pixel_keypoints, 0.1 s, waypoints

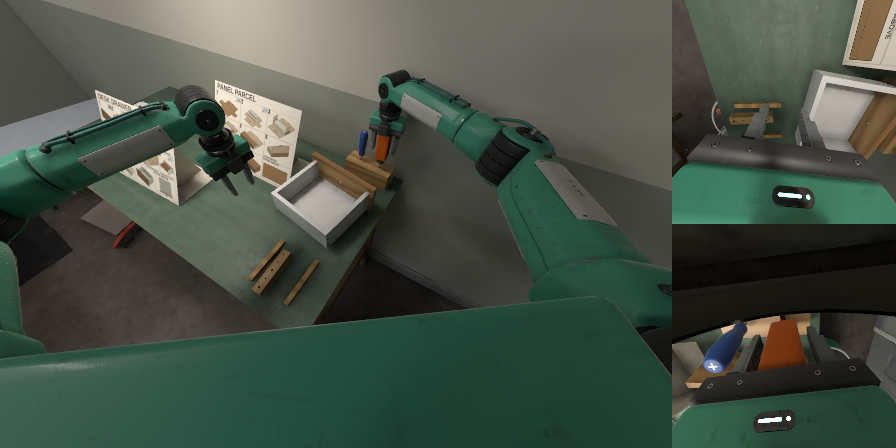R 170 -273 808, 2 55 84, 88 38 -27, 66. L -254 -105 606, 3 54 84, 67 -64 39, 44. Base. Head -6 55. Camera 671, 0 -56 -83

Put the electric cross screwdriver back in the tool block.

R554324463536369468559379466 L387386501415431501396451500 B500500500
